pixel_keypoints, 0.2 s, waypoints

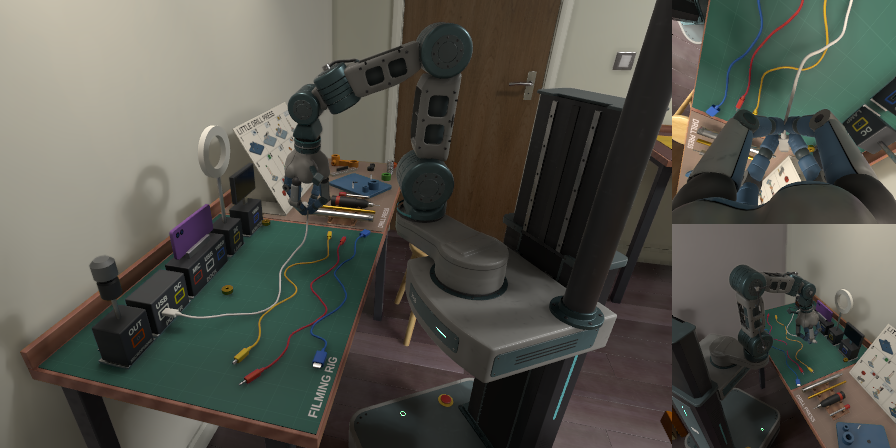R -72 -42 1018, -5 80 59, -88 -32 36, 12, tips 0 -11 155, 12 0 155, 0 20 158, -21 0 159. Base. Camera 1361, 0 -89 -46

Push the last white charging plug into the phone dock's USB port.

R460409473463477477456473470t500511494i480500488m500474486r528500485
